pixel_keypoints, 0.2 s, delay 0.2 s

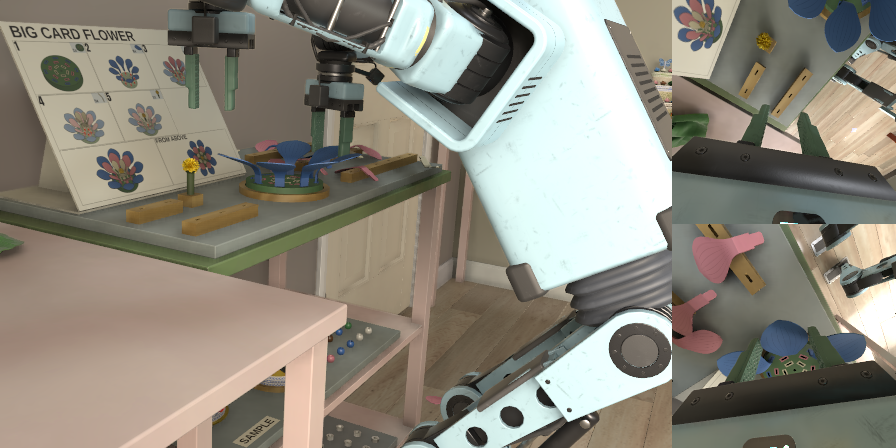R -10 -138 1323, -6 97 24, 65 22 -73, 65. L -175 -173 1020, -5 97 25, 99 7 -8, 40. Base. Camera 1085, 5 -97 -25

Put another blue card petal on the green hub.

R499282500478375503512387496 L376183500 B500500500
